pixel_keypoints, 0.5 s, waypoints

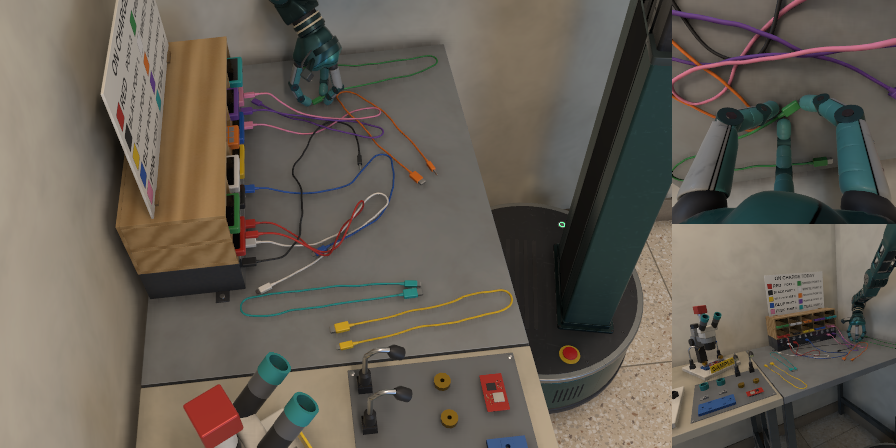R -31 -269 1548, 6 66 75, -76 -46 47, 25, tips 0 -16 153, 26 15 154, -14 8 152. Base. Camera 1058, -6 -62 -78

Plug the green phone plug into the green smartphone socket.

R480236501492313502479303500t500508500i505503502m505497500 B500500500
